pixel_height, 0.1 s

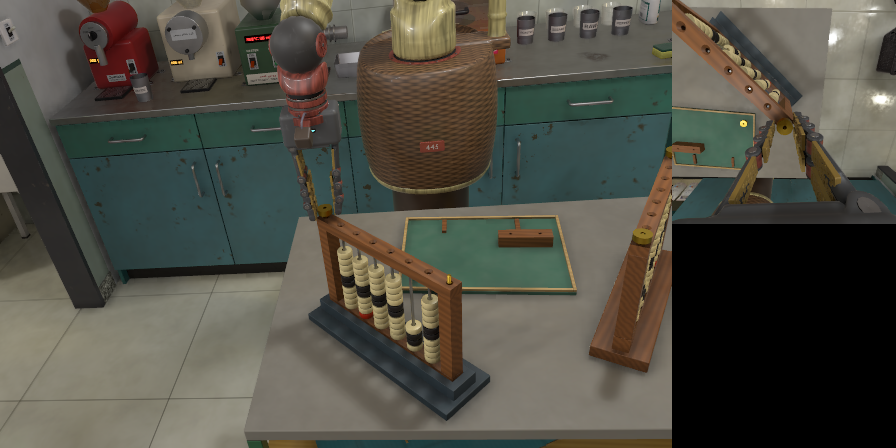R -86 526 882, 1 100 1, -100 1 4, 30. Base. Camera 781, -7 54 84, 99 12 0

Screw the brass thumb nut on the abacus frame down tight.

R323203254500453500500 B500500500
